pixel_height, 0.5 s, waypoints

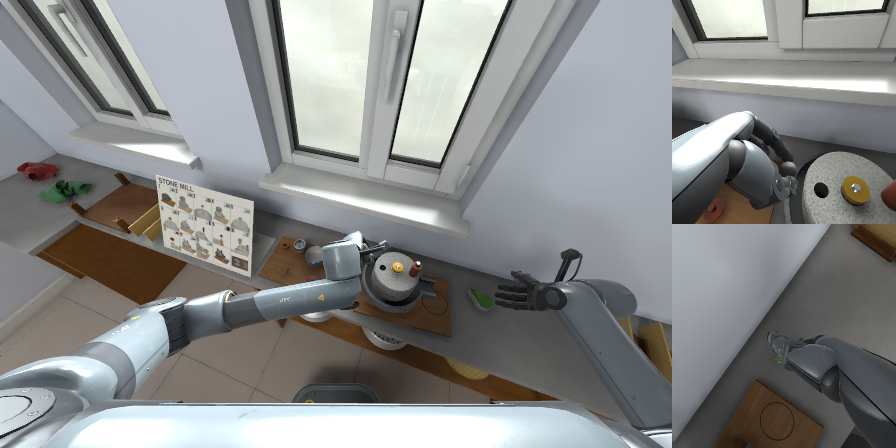R 456 604 278, -64 58 50, 68 73 1, 9, tips 71 87 86, 30 109 119, 6 116 126, -18 110 120. L 95 567 352, 49 87 3, 23 -10 -97, 6, tips 16 -32 123, 25 -64 125, 6 -45 64, -14 -43 56. Base. Head 0 50. Camera 784, 0 77 64, 100 0 0

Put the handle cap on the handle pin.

R494284180500500500501t500500500i500499500m500500500r500500500 L409254265500524500494t504491498i499509498m500500500r500500500 E501500
